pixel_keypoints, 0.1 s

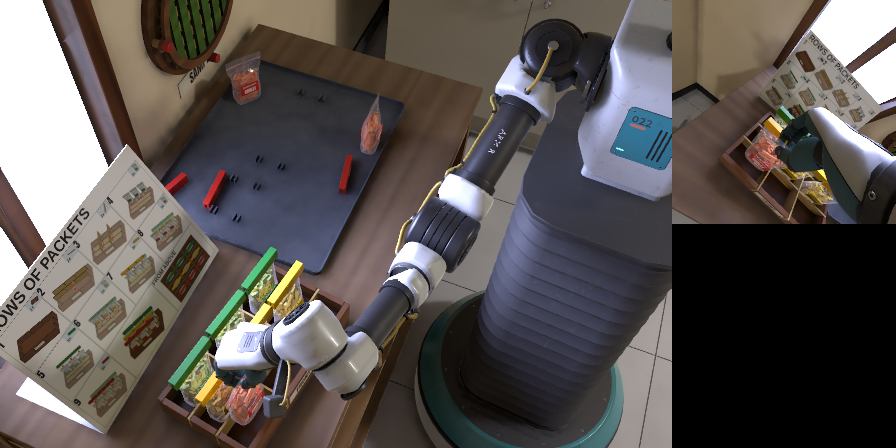R -140 245 1111, -2 58 81, -96 -24 15, 0, tips 17 45 123, 21 59 123, 4 55 120, -10 40 66, -22 39 59. Base. Camera 2044, 0 -58 -82

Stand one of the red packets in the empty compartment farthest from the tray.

R403683503415737502403732502t501519491i499490496m501493496r500500501l500500500 B500500500
